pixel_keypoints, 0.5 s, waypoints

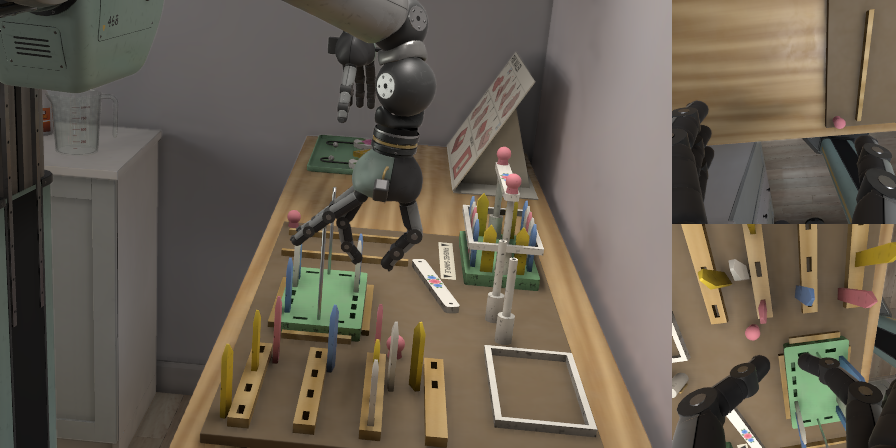R 50 42 1336, -17 93 32, -98 -19 3, 25, tips 0 -22 145, 23 102 129, 0 20 146, -23 100 132. L 31 -229 1938, -6 94 32, -24 30 -92, 126, tips 0 76 145, 23 -74 147, 0 -74 147, -23 -74 147. Base. Camera 631, 7 -95 -32

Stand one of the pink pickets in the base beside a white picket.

R562461487564592487527583488t500499500i500500500m500501500r500504496 L519233500506335500523314500 B500500500
